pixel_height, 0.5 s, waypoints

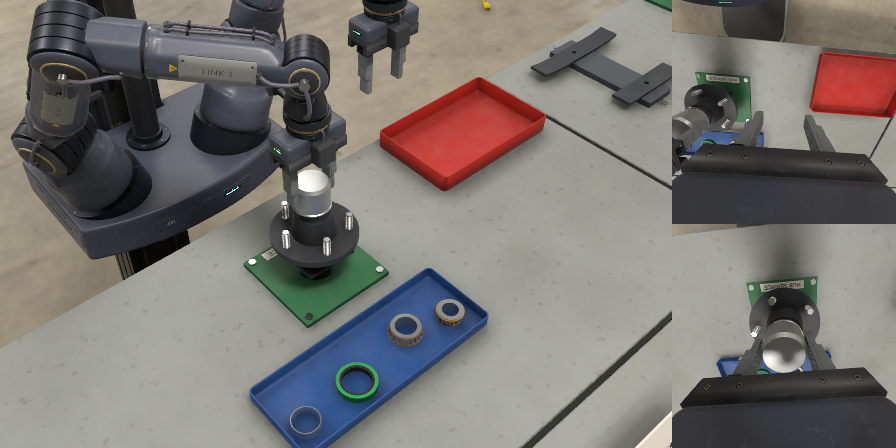R -46 804 888, 1 100 0, 76 0 65, 60. L 70 725 1076, 0 100 0, 77 0 64, 58. Base. Camera 994, -1 70 71, 100 1 0

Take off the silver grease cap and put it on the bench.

R280152239500500500490 L381077269 B500500500
